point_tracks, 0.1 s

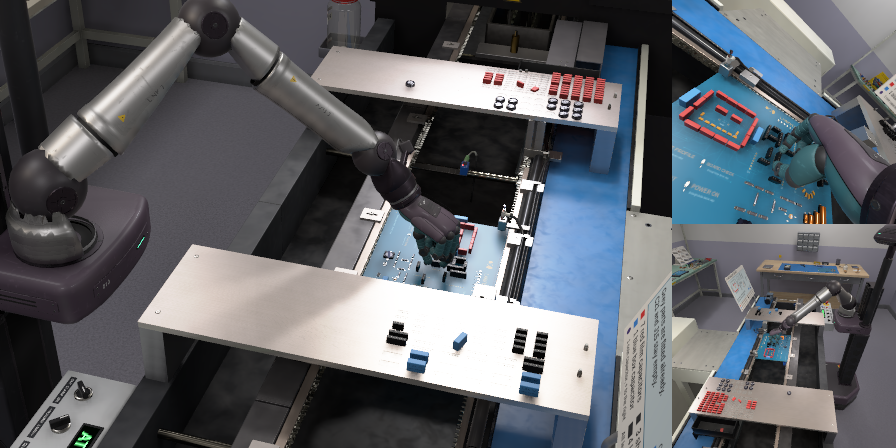R 180 64 1730, 2 83 55, 94 18 -29, 5, tips 15 32 124, 16 60 125, 7 44 66, -10 42 59, -22 41 54. Base. Camera 1196, 1 -82 -57
0: (438.4, 202.3, 1.664)
1: (428.7, 257.5, 1.734)
2: (442.2, 260.1, 1.726)
3: (0.015, 0.032, 0.124)
4: (0.016, 0.060, 0.125)
5: (0.007, 0.044, 0.066)
6: (-0.010, 0.042, 0.059)
7: (-0.022, 0.041, 0.054)
base: (0.000, 0.000, 0.000)

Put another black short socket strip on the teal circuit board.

0: (438.6, 203.3, 1.664)
1: (430.2, 258.7, 1.734)
2: (441.1, 260.8, 1.728)
3: (0.015, 0.038, 0.123)
4: (0.016, 0.055, 0.124)
7: (-0.021, 0.041, 0.054)
